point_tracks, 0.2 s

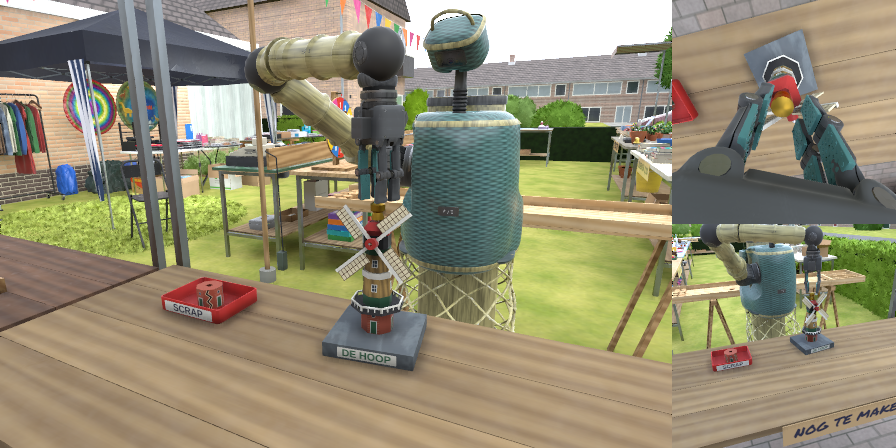R 78 -61 777, 3 97 25, 55 19 -81, 35. Camera 437, -2 -97 -25
0: (377.7, 121.2, 0.747)
1: (368.5, 187.4, 0.799)
2: (387.6, 191.2, 0.755)

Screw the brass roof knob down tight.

0: (377.9, 121.6, 0.748)
1: (364.4, 188.7, 0.791)
2: (392.0, 190.7, 0.764)
